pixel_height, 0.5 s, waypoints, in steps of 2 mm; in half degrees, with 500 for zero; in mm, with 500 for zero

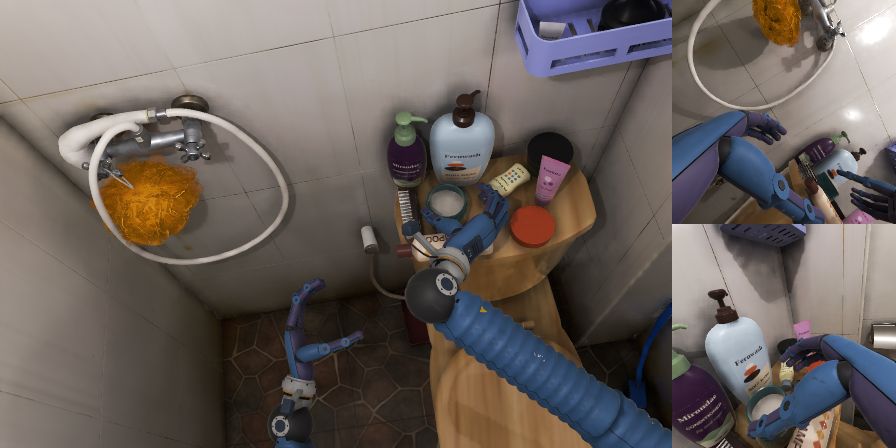R 77 994 511, -18 55 82, 96 -9 28, 96, tips 15 -12 143, 23 98 142, 6 100 142, -10 101 137. L -153 1086 346, 77 -31 56, 60 1 -80, 115, tips 15 23 140, 23 -107 142, 6 -107 142, -10 -107 137. Camera 1859, -13 89 43, 99 14 0

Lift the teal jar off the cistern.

R450201431500500500506t500495498i500502500m500500500r500500500 L379333339495496505498t500499501i500501500m500500500r500501500
